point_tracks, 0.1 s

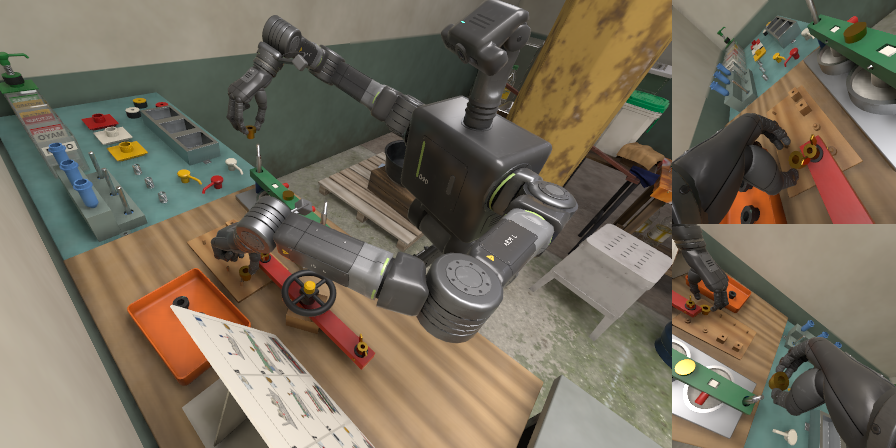R -219 -247 792, -13 74 66, -75 37 -55, 22, tips 15 27 124, 24 64 125, 5 64 126, -10 43 56, -22 42 51. L -201 83 682, -12 74 66, 72 53 -45, 38, tips 15 -20 124, 23 -73 126, 7 -73 125, -10 -41 65, -21 -39 60. Base. Camera 605, 13 -74 -67
0: (246.0, 76.7, 0.713)
1: (256.3, 124.5, 0.804)
2: (241.5, 127.7, 0.781)
3: (0.015, 0.027, 0.124)
4: (0.024, 0.064, 0.125)
5: (0.005, 0.064, 0.126)
6: (-0.010, 0.043, 0.056)
7: (-0.022, 0.042, 0.051)
10: (239.0, 220.3, 0.602)
11: (251.3, 268.8, 0.668)
12: (235.9, 253.4, 0.695)
13: (0.015, -0.020, 0.124)
14: (0.023, -0.073, 0.126)
15: (0.007, -0.073, 0.125)
16: (-0.010, -0.041, 0.065)
17: (-0.021, -0.039, 0.060)
base: (0.000, 0.000, 0.000)

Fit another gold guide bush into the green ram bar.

0: (247.8, 76.5, 0.715)
1: (255.3, 124.7, 0.802)
2: (245.9, 126.8, 0.787)
3: (0.016, 0.041, 0.120)
4: (0.023, 0.058, 0.124)
5: (0.005, 0.057, 0.123)
7: (-0.021, 0.042, 0.050)
10: (239.1, 221.5, 0.604)
11: (251.4, 269.7, 0.671)
12: (236.0, 254.3, 0.697)
14: (0.024, -0.073, 0.125)
